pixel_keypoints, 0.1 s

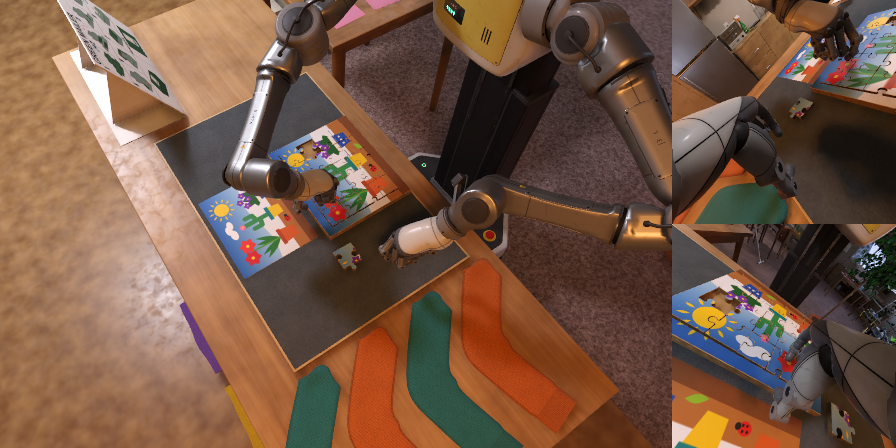R -48 -53 1197, 1 48 88, 85 -46 24, 29, tips 15 19 122, 16 82 124, 7 47 80, -11 43 71. L 154 68 1082, 0 49 87, 98 -16 10, 30, tips 14 -19 122, 17 -83 123, 7 -47 80, -11 -43 71. Base. Camera 1896, 0 -49 -87

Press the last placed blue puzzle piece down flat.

R477426504469476503489461505t500500500i500500500m500500500r500500500 L578507500580544500560548500t499500500i500500500m500500500r500500499
